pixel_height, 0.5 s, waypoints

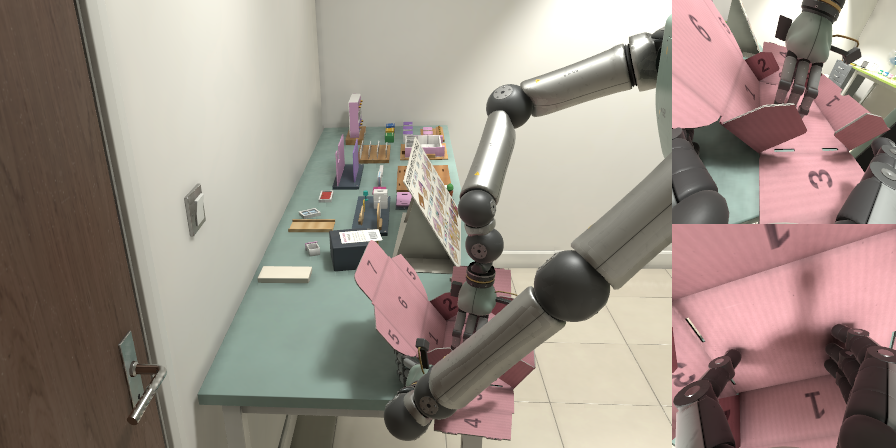R 260 795 1160, -7 100 1, -42 -1 -91, 99, tips 0 -60 144, 23 61 145, 0 56 147, -23 57 147. L 186 765 1036, 45 20 87, 89 -16 -42, 126, tips 0 103 125, 23 -102 129, 0 -101 129, -23 -101 130. Base. Camera 814, -2 40 92, 100 5 0

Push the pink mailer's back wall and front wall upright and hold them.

R472341011501500499498t500503501i500495502m500501500r500500500 L472371039506502511500t500500500i500500500m500499499r500499499 B499501500
